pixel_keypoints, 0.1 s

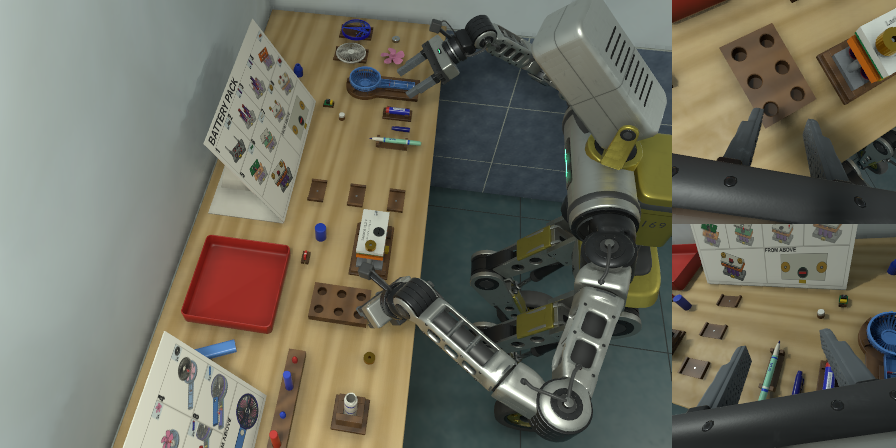R 178 -355 1515, -79 48 38, -22 -80 55, 72. L 74 166 1262, -31 16 94, 78 -52 35, 42. Base. Camera 1224, -1 -56 -83

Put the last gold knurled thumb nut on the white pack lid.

R611245500575306500565269500 L563642497544626495524656493 B500500500
